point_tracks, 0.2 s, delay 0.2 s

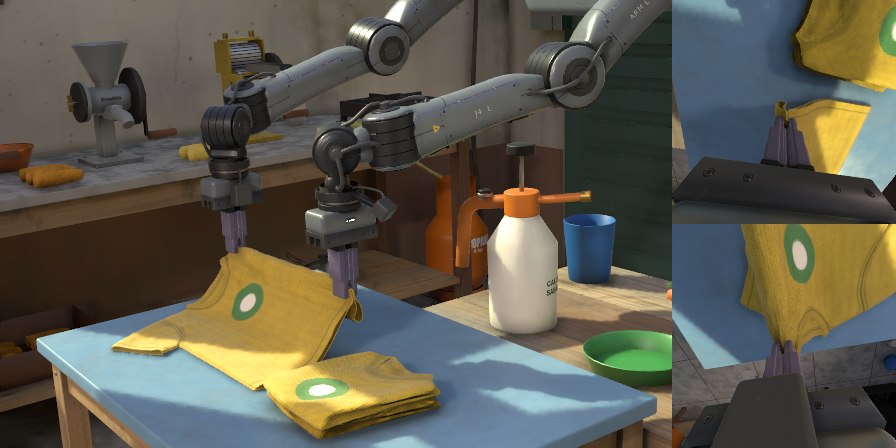R -175 36 1749, 5 97 24, -82 18 -54, 4. L 13 95 1479, 6 97 24, -83 18 -53, 4. Base. Camera 1337, -6 -97 -24
0: (229.4, 176.5, 1.721)
1: (240.8, 242.5, 1.756)
2: (228.6, 245.1, 1.743)
10: (339.3, 208.0, 1.450)
11: (337.1, 288.8, 1.473)
12: (350.5, 285.2, 1.486)
base: (0.000, 0.000, 0.000)

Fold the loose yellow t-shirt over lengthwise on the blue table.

0: (227.7, 156.0, 1.712)
1: (239.7, 222.6, 1.748)
2: (226.6, 225.3, 1.734)
10: (337.8, 183.0, 1.441)
11: (335.1, 264.7, 1.463)
12: (349.5, 261.2, 1.477)
